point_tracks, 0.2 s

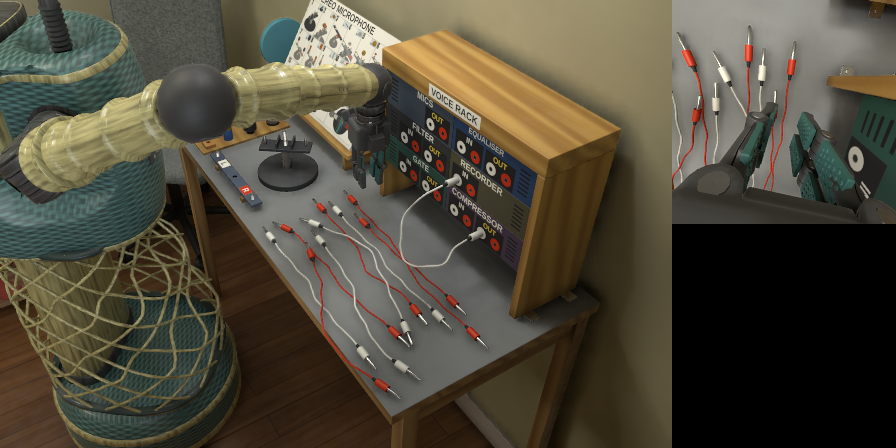R 73 -113 1513, 1 74 67, 93 -25 26, 28. Camera 1827, -3 -76 -65
0: (368.3, 128.9, 1.433)
1: (357.3, 175.6, 1.507)
2: (376.6, 170.8, 1.519)

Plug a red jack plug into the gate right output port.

0: (359.5, 135.6, 1.487)
1: (350.0, 181.4, 1.558)
2: (367.5, 175.3, 1.575)
